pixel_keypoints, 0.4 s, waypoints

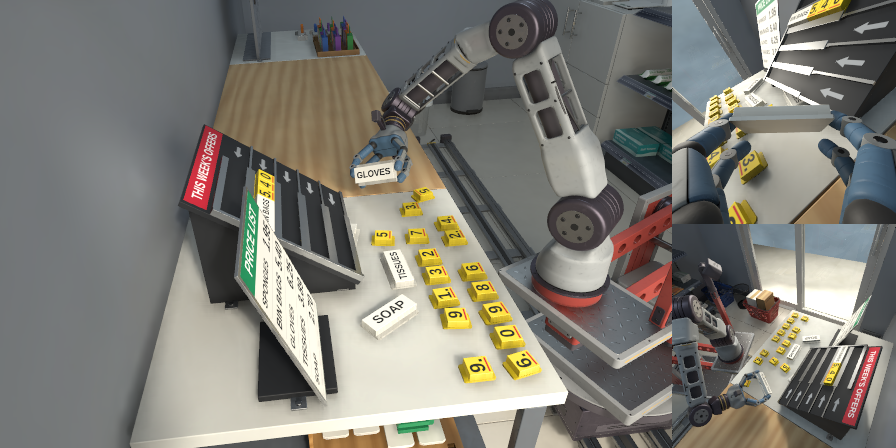R 100 -116 1177, -28 77 -57, -84 9 53, 97, tips 18 -58 146, 18 55 146, -18 49 147, -18 -49 147. Base. Camera 629, -4 -84 -55

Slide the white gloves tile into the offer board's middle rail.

R544393520557444532516438497t500504501i500494501m500500500r500500500 B500500500
